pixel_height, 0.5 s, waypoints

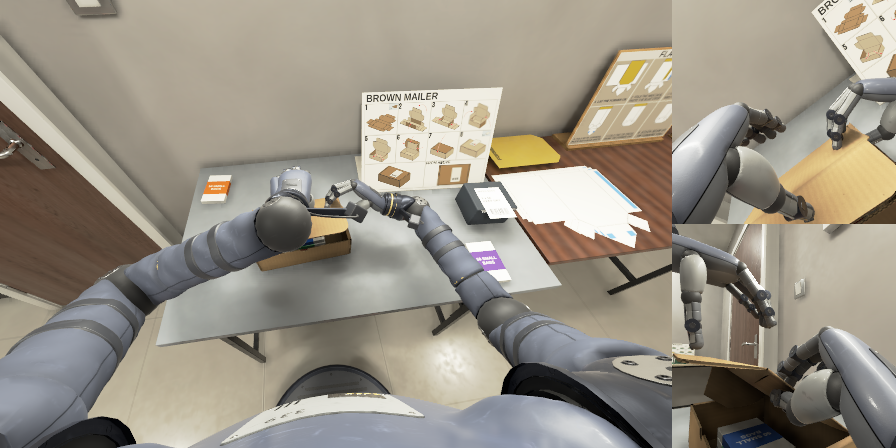R -14 490 409, -91 36 -22, -42 -76 49, 2, tips 15 37 123, 21 54 124, 5 54 123, -13 52 121, -28 55 109. L -68 418 362, -3 94 34, 8 34 -94, 87, tips 15 4 125, 21 -98 126, 4 -98 125, -12 -99 121, -28 -98 105. Base. Head -6 54. Camera 629, 0 81 59, 100 0 0

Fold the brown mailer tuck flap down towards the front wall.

R329208134500500500498t497530485i499490496m500485491r501494497l500500500 L306209190500500500501t500499500i500500501m500500500r500501500l500500500 B500500500 E501500
